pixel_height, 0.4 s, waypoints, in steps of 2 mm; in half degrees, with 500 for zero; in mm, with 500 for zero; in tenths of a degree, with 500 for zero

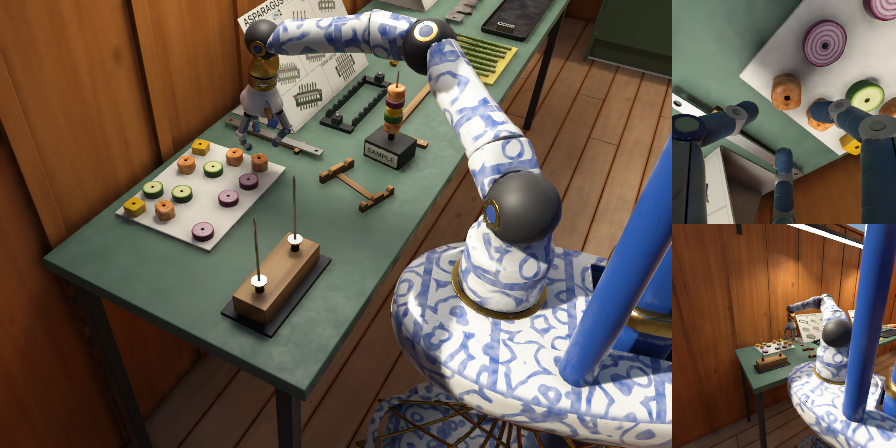R -142 786 1132, -9 99 11, -98 -11 18, 52, tips 0 -34 146, 30 17 146, -29 17 146. Base. Camera 1676, 2 68 74, 100 -3 0

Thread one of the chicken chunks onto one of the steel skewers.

R278132445499509500501t500500500i500500500m500500500 B507484542
